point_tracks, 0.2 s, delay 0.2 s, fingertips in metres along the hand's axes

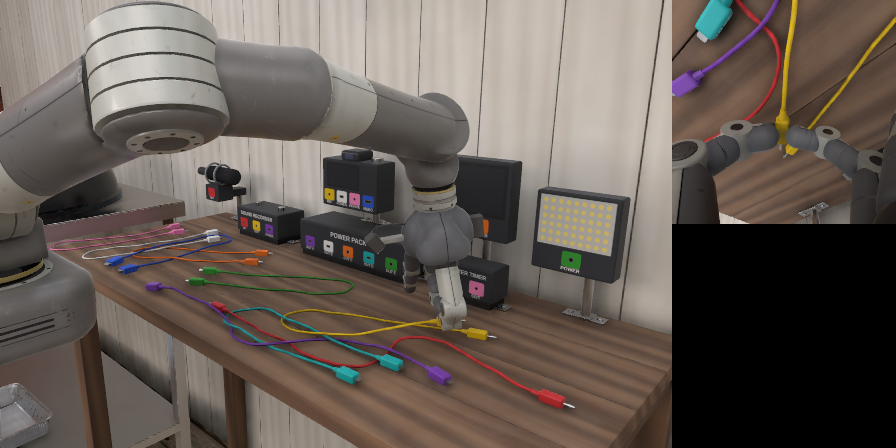R 161 138 831, 14 93 33, -7 -32 94, 5, tips 0 -17 158, 30 113 167, 0 12 160, -30 115 165. Base. Camera 392, 0 -97 -25
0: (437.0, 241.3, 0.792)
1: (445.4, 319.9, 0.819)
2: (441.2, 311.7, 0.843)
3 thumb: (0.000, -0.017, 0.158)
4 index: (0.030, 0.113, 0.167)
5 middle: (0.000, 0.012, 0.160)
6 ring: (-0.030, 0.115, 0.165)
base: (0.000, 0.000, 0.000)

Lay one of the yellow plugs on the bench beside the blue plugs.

0: (433.7, 232.8, 0.792)
1: (441.7, 310.9, 0.822)
2: (438.4, 304.6, 0.840)
3 thumb: (0.000, -0.009, 0.154)
4 index: (0.030, 0.116, 0.164)
5 middle: (0.000, 0.001, 0.154)
6 ring: (-0.030, 0.116, 0.164)
